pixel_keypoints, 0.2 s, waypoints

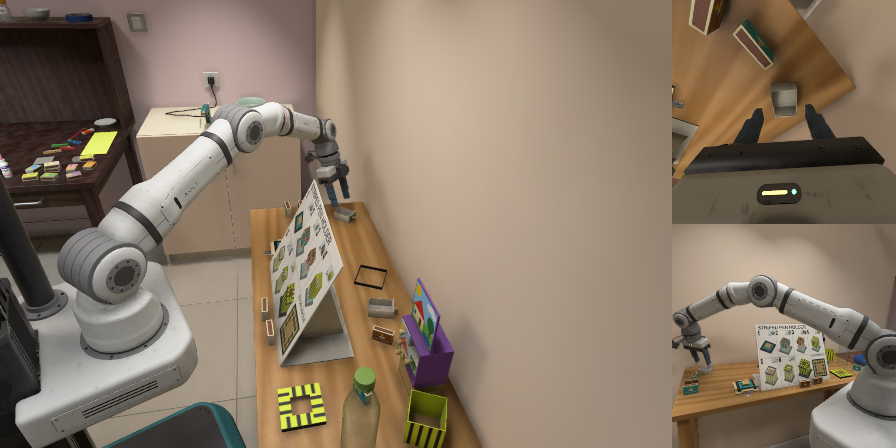R 15 -81 1342, 25 90 37, 54 -44 72, 60. Base. Camera 734, 3 -84 -55

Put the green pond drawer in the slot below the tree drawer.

R494412501498472501510457501 B500500500
